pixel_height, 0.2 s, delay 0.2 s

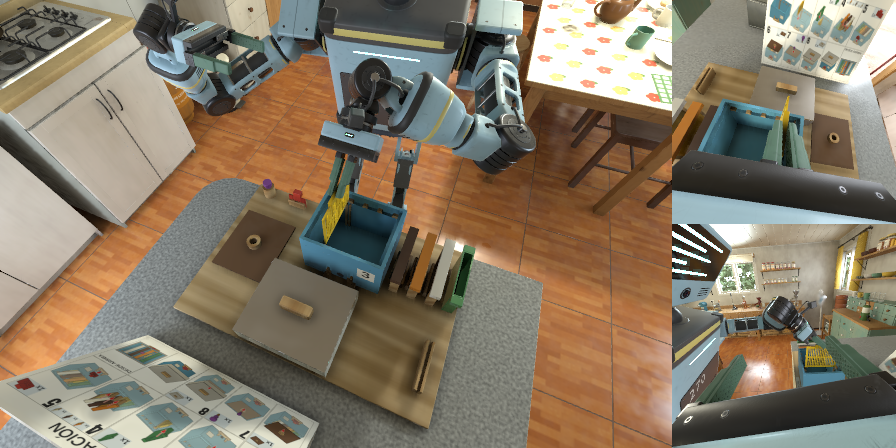R -194 364 641, 92 7 -39, -38 -16 -91, 110. L -9 504 407, -30 68 -67, -91 0 41, 7. Base. Camera 743, -2 84 55, 100 2 0

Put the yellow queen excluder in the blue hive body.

R242055379 L336192232498500500493
